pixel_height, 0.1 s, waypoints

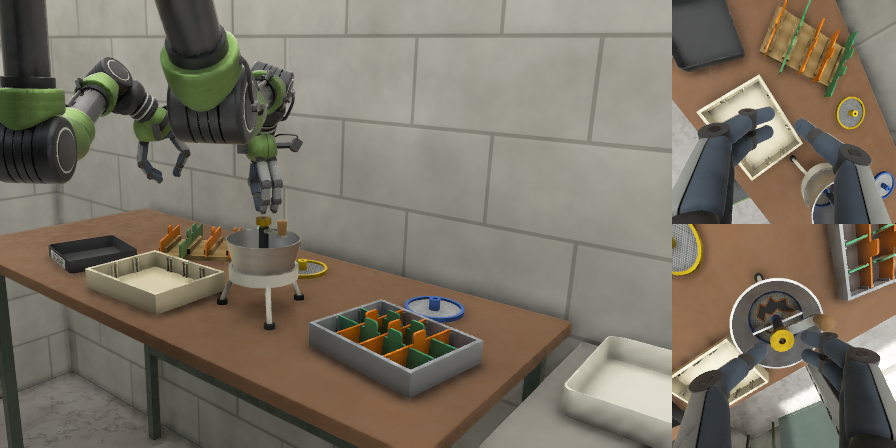R -136 275 1210, 7 99 -12, 44 -13 -89, 37, tips 0 -27 146, 12 26 146, -12 26 146. L -366 244 1364, 7 92 37, 95 -18 26, 22, tips 0 20 145, 12 -19 146, -12 -19 146. Base. Camera 497, 1 25 97, 100 -3 0

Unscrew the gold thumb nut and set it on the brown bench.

R262215198498500500500t500500500i500500500m500500500 L166171254500500501499t500500500i500501499m500501499 B500500500
